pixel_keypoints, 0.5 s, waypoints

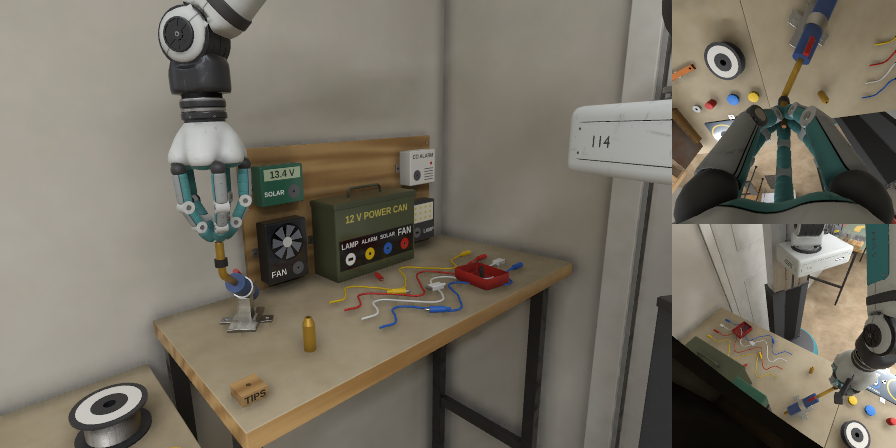R -170 7 589, 4 97 23, 90 6 -43, 7, tips 0 -10 148, 10 -3 148, 7 10 148, -7 10 148, -11 -3 148. Camera 1194, -4 -97 -23

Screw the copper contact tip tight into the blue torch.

R372381501379506504384510497t500517490i475509484m486481485r513482486l523507484
